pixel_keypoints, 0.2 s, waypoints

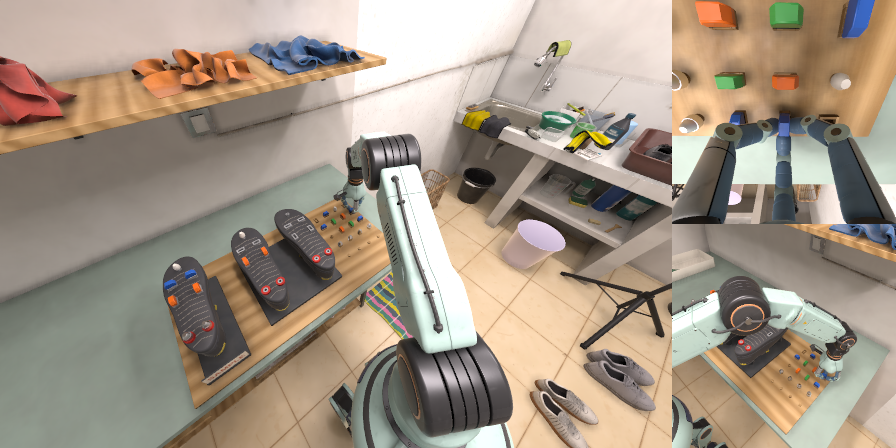R 74 -64 969, 0 66 75, -13 -74 66, 9, tips 0 -12 144, 11 7 144, -10 5 143. Base. Camera 714, 0 -67 -75

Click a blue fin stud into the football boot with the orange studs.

R518441489517476494515472486t500514492i480488485m519489486 B500500500
